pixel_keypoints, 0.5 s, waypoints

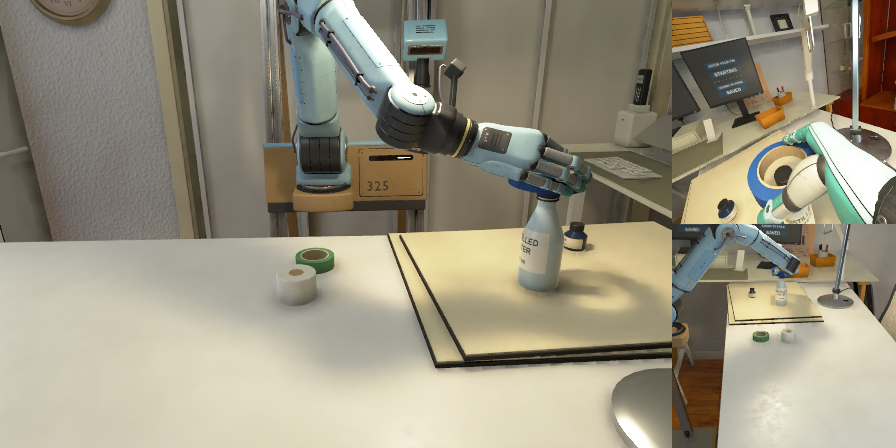R 323 -84 747, 71 38 60, 62 8 -78, 96, tips 14 -13 123, 20 98 127, 4 111 124, -13 108 121, -28 102 104. Camera 401, -3 -94 -34

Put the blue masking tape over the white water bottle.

R664484561672521548733531564t499508503i500505498m500493501r501495501l499501499
